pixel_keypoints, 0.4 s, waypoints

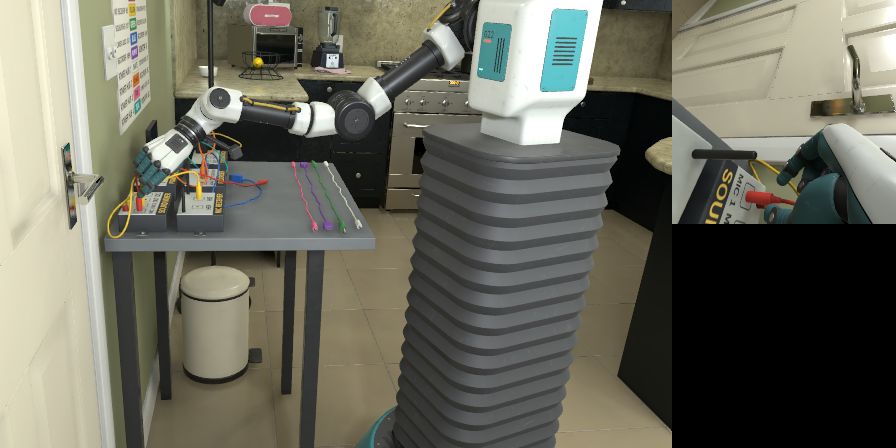R -404 -71 1294, -66 70 27, -9 29 -95, 10, tips 15 29 125, 15 65 126, 6 43 74, -10 40 66, -22 39 60. Base. Camera 1338, 6 -94 -34

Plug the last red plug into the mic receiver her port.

R356281499326346496322350491t500499500i500501500m500500500r500500500l501500500 B500500500
